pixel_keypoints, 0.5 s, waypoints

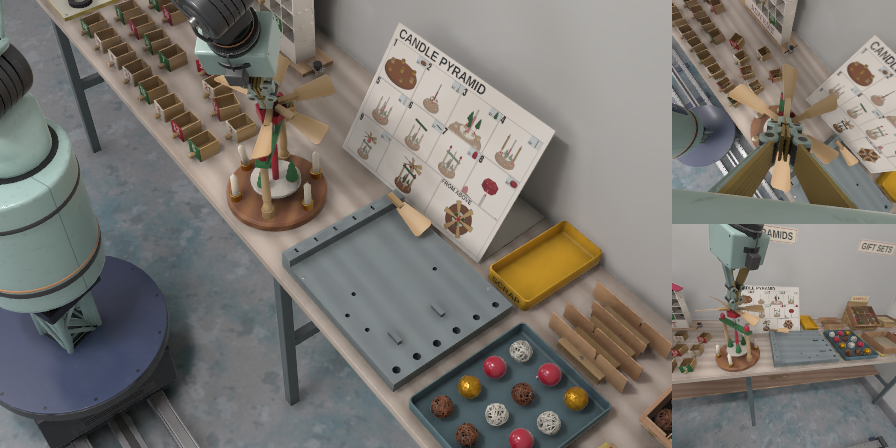R -129 -234 1566, 13 28 95, 98 7 -16, 0. Base. Camera 1281, -1 -66 -75

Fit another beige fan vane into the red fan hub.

R415264501424306501434307502 B500500500
